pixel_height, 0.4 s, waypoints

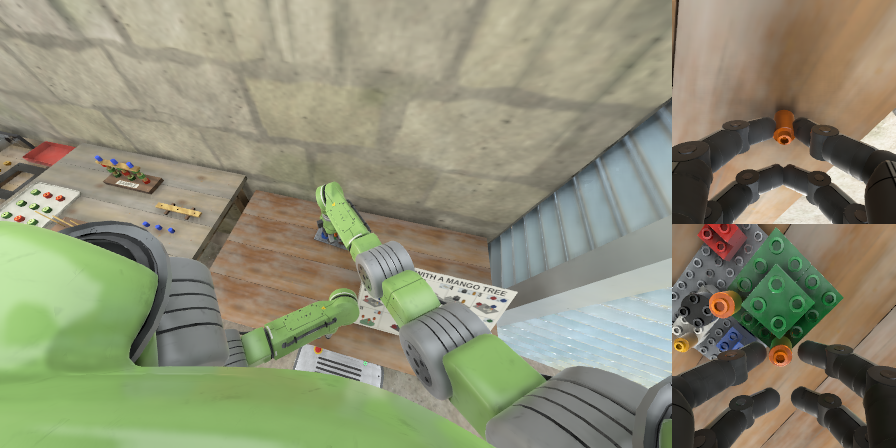R -16 789 442, 0 100 2, 41 2 -91, 21, tips 18 -19 146, 18 18 146, -18 13 144, -18 -11 144. L -64 869 121, -34 94 -5, 15 0 -99, 9, tips 19 12 146, 18 -13 146, -18 -5 142, -18 5 142. Base. Camera 895, 0 85 53, 100 0 0

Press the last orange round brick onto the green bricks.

R340231134499501500535t500481501i500521501m500526502r500473503 L317324026500500500491t499474486i500537477m500527483r500473483 B500501500
